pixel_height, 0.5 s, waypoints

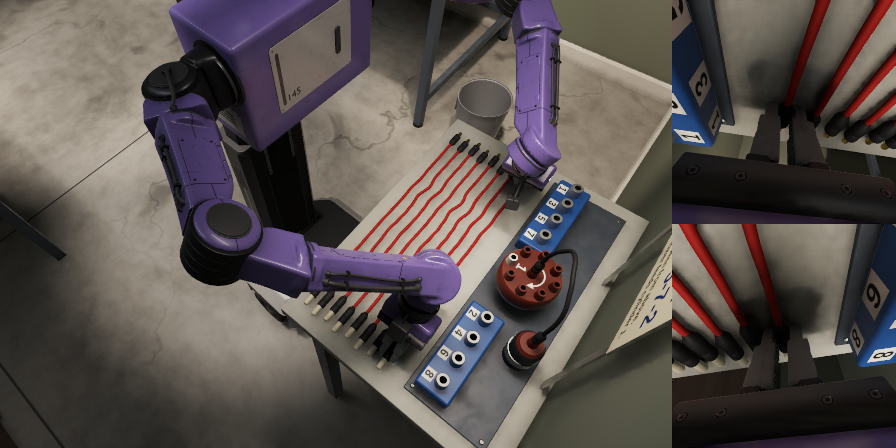R 70 850 221, -28 91 -32, 76 0 -65, 14. L 397 850 604, 27 90 33, -77 0 64, 14. Base. Camera 867, -4 86 51, 100 4 0

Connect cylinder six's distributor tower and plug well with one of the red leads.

R396338073541501466486 L532167073459500534486 B500500500
